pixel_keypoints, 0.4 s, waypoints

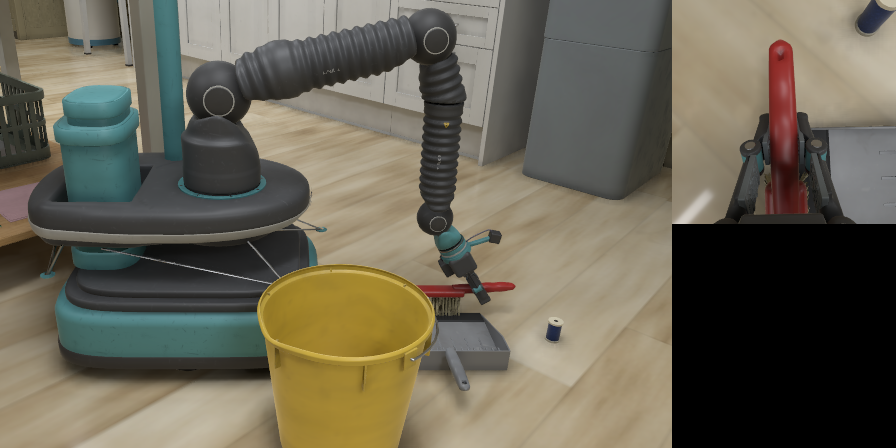R 339 163 1483, 52 76 38, 6 42 -91, 20. Camera 798, 4 -91 -42

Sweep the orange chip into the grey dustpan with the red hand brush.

R626555465648611461651618472
